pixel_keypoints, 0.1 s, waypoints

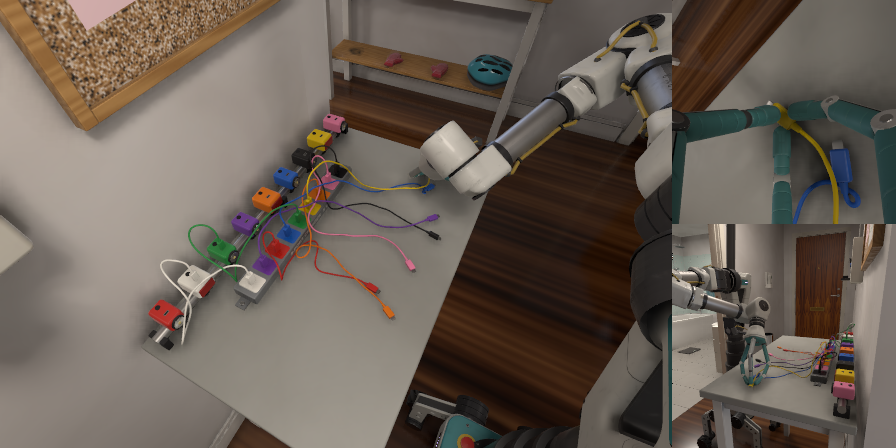R 243 -140 945, 15 -2 99, -12 99 4, 10, tips 0 -10 197, 11 4 198, -11 4 198. Base. Camera 681, -4 -62 -79

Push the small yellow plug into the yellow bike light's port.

R597415499593413497592424499t500502499i490497497m510497497 B500500500
